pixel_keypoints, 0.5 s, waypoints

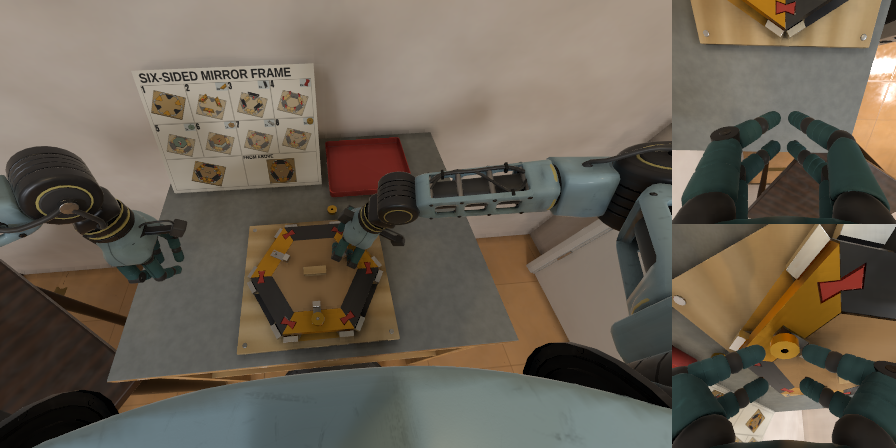R 15 44 609, -39 38 84, -27 82 -50, 31, tips 18 -24 109, 19 24 109, -19 23 109, -19 -23 109. L -314 73 480, 0 53 85, 10 85 -52, 7, tips 19 12 131, 19 -11 131, -19 -12 131, -19 11 131. Base. Head -5 58. Camera 586, 0 -53 -85

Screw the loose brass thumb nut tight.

R519489494503525483512548490t500502501i500498501m500498501r500501501 L285508500329569497332545503i500500500m500500500r500500500 B500500500
